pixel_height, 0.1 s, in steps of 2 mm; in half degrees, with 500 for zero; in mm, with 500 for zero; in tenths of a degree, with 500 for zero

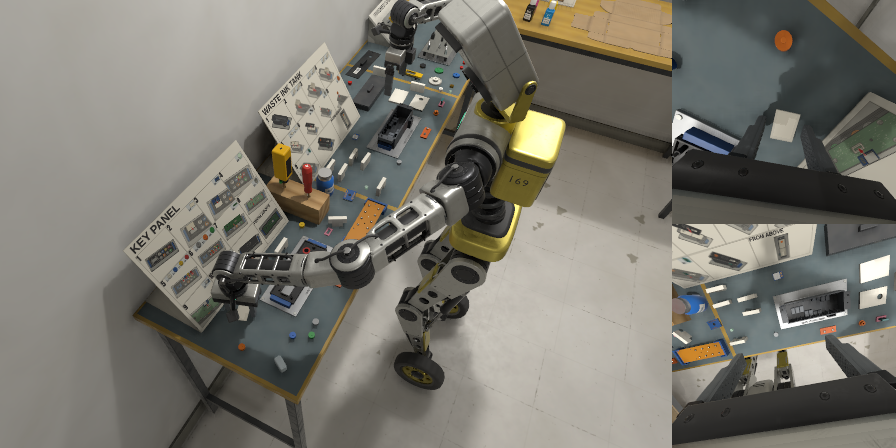R 196 827 1213, 0 100 0, 44 0 90, 110. L -225 1093 572, 1 100 0, -99 1 13, 49. Base. Camera 1960, 1 78 62, 100 -2 0

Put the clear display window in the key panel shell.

R395080566 L241310433500500500500 B500500500
